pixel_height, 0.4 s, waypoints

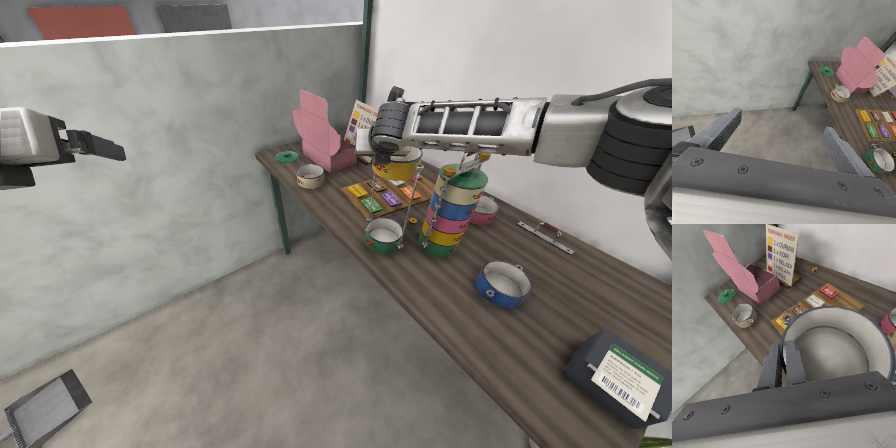R 97 290 585, 1 62 79, 100 0 -1, 8. L -369 166 320, -21 57 79, 97 0 26, 110. Base. Head -5 42. Camera 600, 0 67 74, 100 0 0

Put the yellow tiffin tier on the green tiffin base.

R374155300500500500492 L065157434 B500500500
